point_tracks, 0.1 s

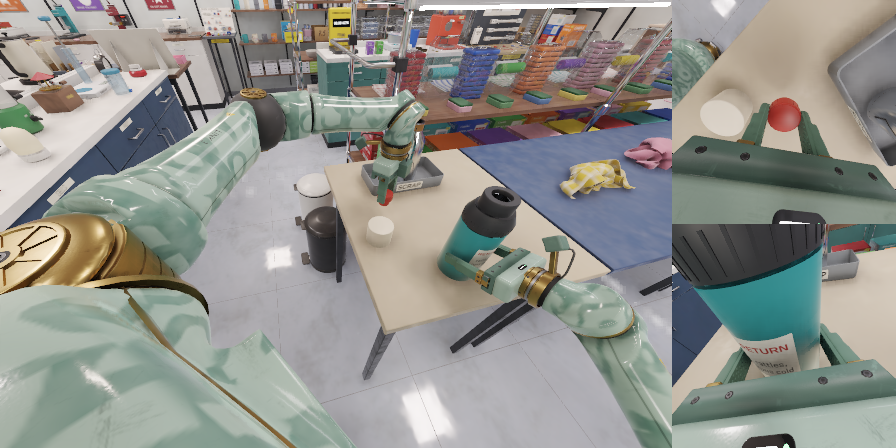R 289 58 500, -47 -37 80, 87 -37 34, 85. L 137 -82 618, 0 70 72, 61 -57 55, 40. Base. Camera 466, 0 -69 -72
0: (526.8, 280.2, 0.404)
1: (448.4, 259.0, 0.482)
2: (479.8, 240.0, 0.518)
10: (392.7, 153.2, 0.532)
11: (390.1, 188.0, 0.634)
12: (379.4, 198.7, 0.601)
base: (0.000, 0.000, 0.000)

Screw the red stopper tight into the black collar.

0: (527.0, 280.2, 0.404)
1: (450.1, 258.0, 0.484)
2: (478.6, 240.8, 0.516)
10: (407.1, 141.2, 0.485)
11: (399.5, 181.2, 0.587)
12: (393.3, 191.6, 0.556)
